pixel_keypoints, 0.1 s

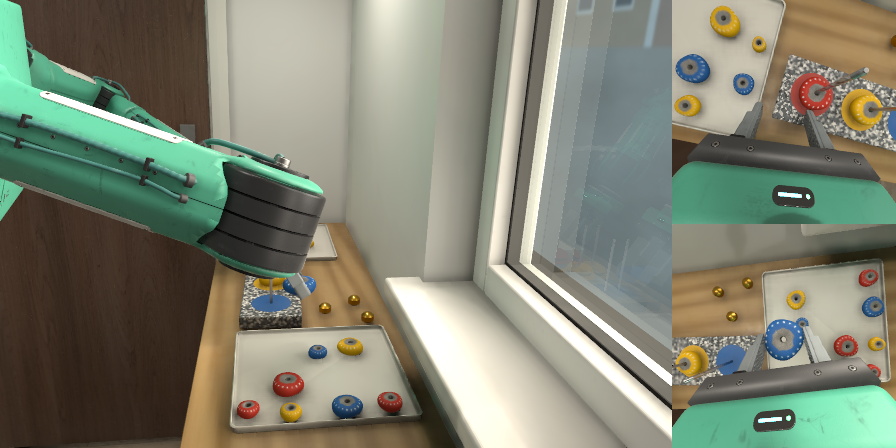R -64 103 957, 46 81 37, 22 30 -93, 54. L -204 43 1322, 47 81 36, 22 29 -93, 61. Base. Camera 516, 2 -95 -30

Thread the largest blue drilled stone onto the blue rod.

R414474529446546521451567532 L399454538426521537424506535 B500500500
